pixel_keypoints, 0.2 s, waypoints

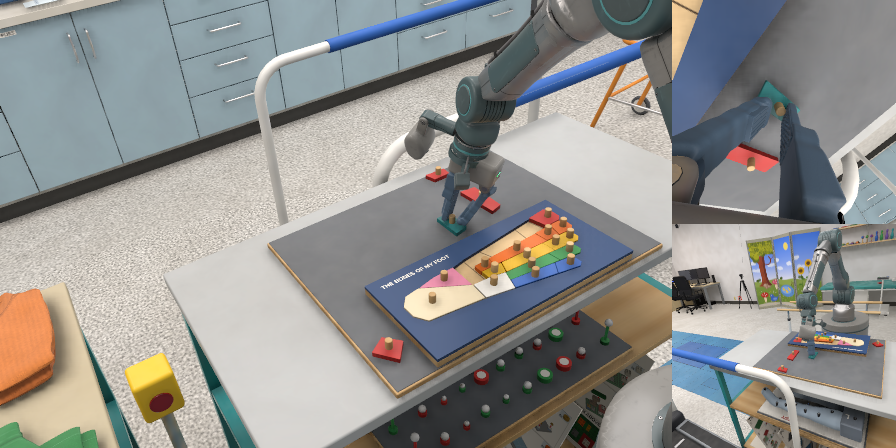R 217 -21 1146, -9 73 68, -83 -44 35, 17. Base. Camera 1508, -11 -81 -58

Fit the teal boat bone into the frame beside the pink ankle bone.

R628410501620489502606479500 B500500500
